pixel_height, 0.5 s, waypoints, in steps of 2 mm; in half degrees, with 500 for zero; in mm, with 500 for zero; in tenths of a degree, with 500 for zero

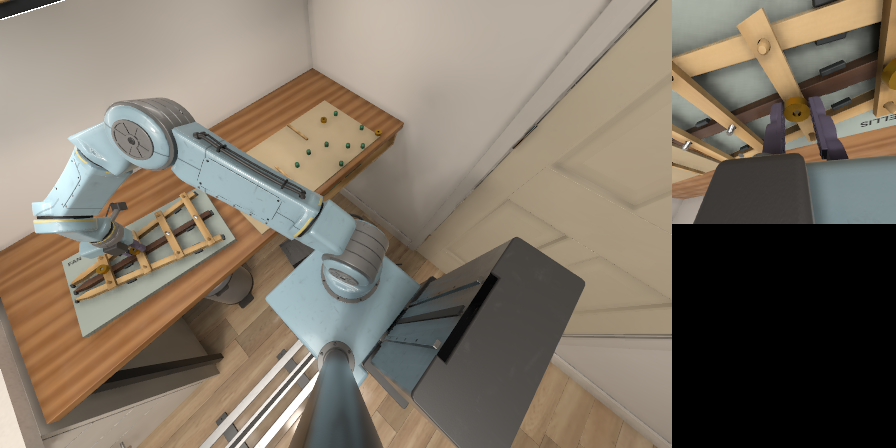R -571 613 221, 0 100 0, -90 0 -43, 25. Base. Camera 1546, 0 90 44, 100 0 0

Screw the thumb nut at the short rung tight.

R138249466500541500475 B500500500
